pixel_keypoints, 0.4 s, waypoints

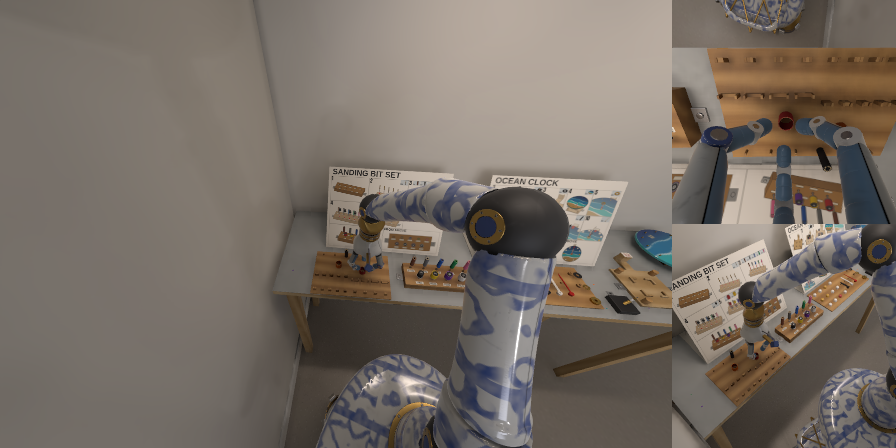R 95 135 752, -1 69 72, -82 -42 39, 32, tips 0 -24 147, 21 12 146, -20 12 146. Base. Camera 1541, 0 -69 -72

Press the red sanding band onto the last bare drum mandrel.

R530527510535567507519554512t500501500i499499500m499499500 B500500500
